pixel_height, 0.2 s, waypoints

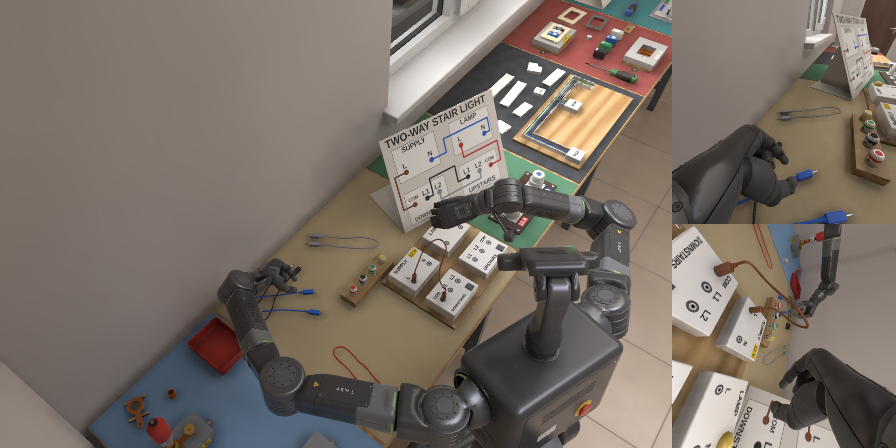R 251 1237 1012, -28 76 58, -90 0 -44, 10, tips 15 29 125, 15 65 126, 6 43 74, -10 40 66, -21 39 60. L -160 1324 867, 59 81 2, 3 0 -100, 10, tips 15 -29 124, 15 -64 125, 7 -44 74, -10 -41 66, -22 -39 60. Base. Camera 1379, -2 78 63, 100 3 0

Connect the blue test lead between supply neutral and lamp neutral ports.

R439219142500500500499t500500500i500500500m500499499r500500500l500500500 L298286036500498503499t500500500i500500500m500500500r500500500l500500500
